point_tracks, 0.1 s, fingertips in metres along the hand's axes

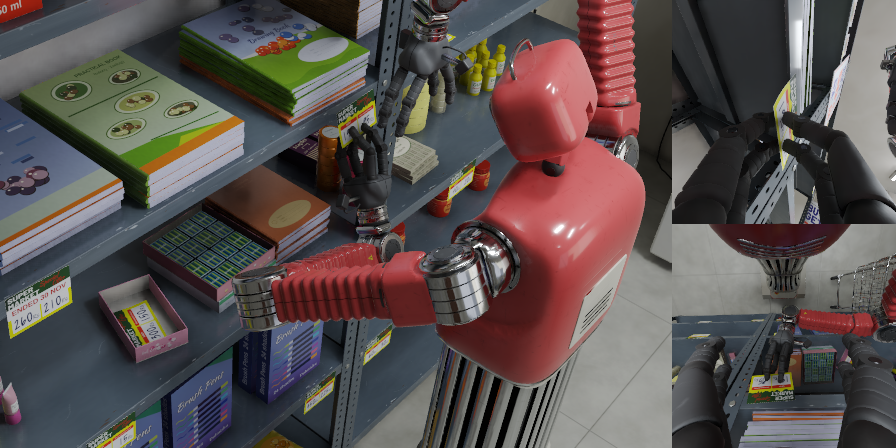R 142 -202 1713, -8 76 64, -65 45 -62, 126, tips 18 -74 147, 18 74 147, -18 74 147, -18 -74 147. L 41 -178 1885, -19 -97 -15, 74 -4 -67, 0, tips 18 4 145, 18 -6 146, -18 -6 146, -18 4 146. Camera 2294, 8 -76 -64
0: (425.8, 47.9, 1.636)
1: (440.4, 92.6, 1.758)
2: (390.8, 124.2, 1.668)
3 thumb: (0.018, -0.074, 0.147)
4 index: (0.018, 0.074, 0.147)
5 middle: (-0.018, 0.074, 0.147)
6 ring: (-0.018, -0.074, 0.147)
10: (367.8, 191.5, 1.902)
11: (360.1, 130.2, 1.878)
12: (352.3, 131.3, 1.891)
13 thumb: (0.018, 0.004, 0.145)
14 index: (0.018, -0.006, 0.146)
15 middle: (-0.018, -0.006, 0.146)
16 ring: (-0.018, 0.004, 0.146)

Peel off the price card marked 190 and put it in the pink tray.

0: (425.5, 47.9, 1.636)
1: (440.1, 92.5, 1.758)
2: (390.5, 124.2, 1.668)
10: (377.8, 192.5, 1.883)
11: (364.2, 131.3, 1.871)
12: (356.9, 133.7, 1.885)
13 thumb: (0.018, -0.026, 0.124)
14 index: (0.018, 0.039, 0.107)
15 middle: (-0.018, 0.036, 0.108)
16 ring: (-0.018, -0.039, 0.109)
